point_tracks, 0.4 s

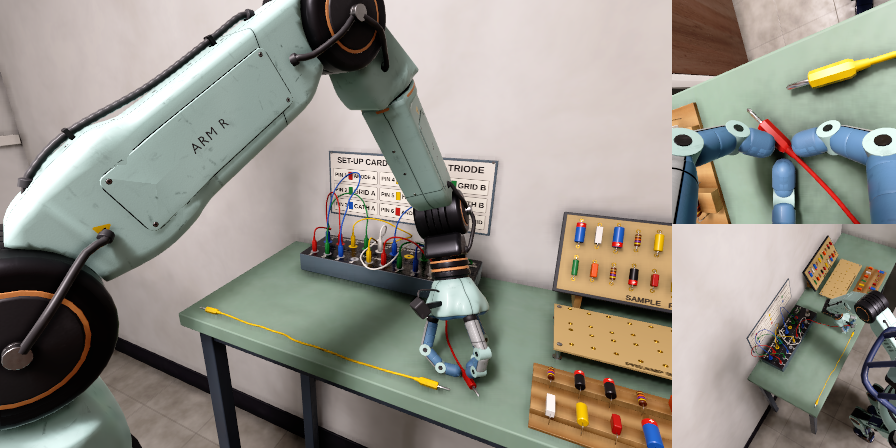R 201 232 586, 12 98 -14, -17 16 97, 16, tips 0 -16 132, 14 7 132, -14 8 132. Base. Camera 428, -3 -94 -34
0: (453.3, 295.5, 0.603)
1: (472.1, 377.2, 0.569)
2: (460.2, 371.8, 0.604)
3: (0.000, -0.016, 0.132)
4: (0.014, 0.007, 0.132)
5: (-0.014, 0.008, 0.132)
base: (0.000, 0.000, 0.000)

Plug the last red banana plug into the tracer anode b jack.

0: (453.2, 297.2, 0.603)
1: (470.1, 378.2, 0.574)
2: (461.4, 374.1, 0.600)
3: (0.000, -0.012, 0.133)
4: (0.010, 0.005, 0.132)
5: (-0.010, 0.006, 0.132)
